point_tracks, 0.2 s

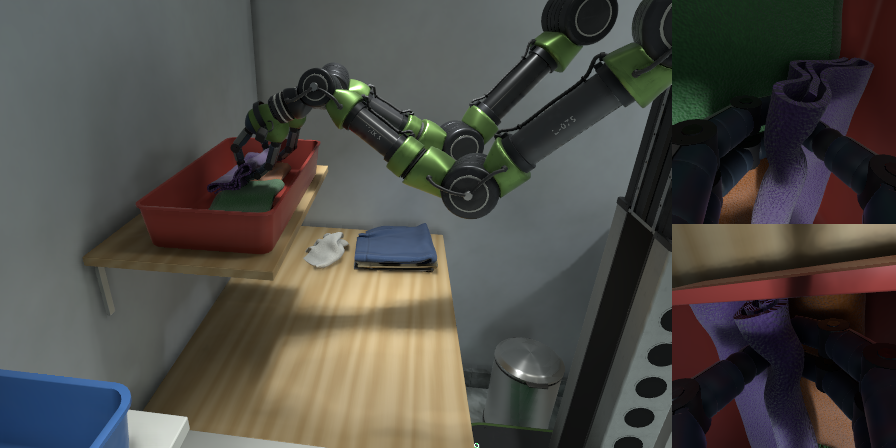R -160 -176 1134, -41 80 44, 88 47 -4, 4, tips 0 -12 145, 12 11 147, -12 9 147. L -186 -112 974, -41 80 44, -91 -42 -9, 0, tips 0 12 145, 12 -4 147, -12 -4 146. Base. Camera 806, 0 -90 -43
0: (288.4, 109.3, 1.081)
1: (266.8, 150.7, 1.135)
2: (275.2, 155.2, 1.134)
3: (0.000, -0.012, 0.145)
4: (0.012, 0.011, 0.147)
5: (-0.012, 0.009, 0.147)
10: (267.8, 120.6, 0.921)
11: (244.3, 168.8, 0.973)
12: (252.9, 172.7, 0.975)
13: (0.000, 0.012, 0.145)
14: (0.012, -0.004, 0.147)
15: (-0.012, -0.004, 0.146)
base: (0.000, 0.000, 0.000)

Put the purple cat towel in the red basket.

0: (288.4, 109.4, 1.082)
1: (267.8, 151.3, 1.135)
2: (274.8, 154.9, 1.134)
3: (0.000, 0.021, 0.125)
4: (0.012, -0.017, 0.133)
5: (-0.012, -0.019, 0.132)
10: (267.6, 120.5, 0.921)
11: (244.3, 168.9, 0.972)
12: (252.9, 172.8, 0.974)
13: (0.000, -0.021, 0.124)
14: (0.012, 0.021, 0.131)
15: (-0.012, 0.022, 0.131)
